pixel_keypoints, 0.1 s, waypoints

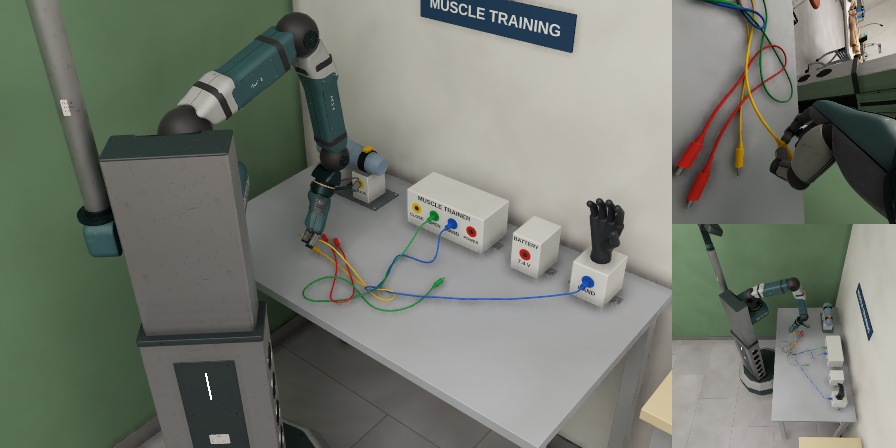R -74 43 2022, -33 62 71, -14 72 -68, 1, tips 18 34 106, 19 56 107, 7 44 63. Base. Camera 1228, -6 -82 -56

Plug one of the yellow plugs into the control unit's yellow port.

R512487505484517497485524502t501503498i500497498m500500499 B500500500
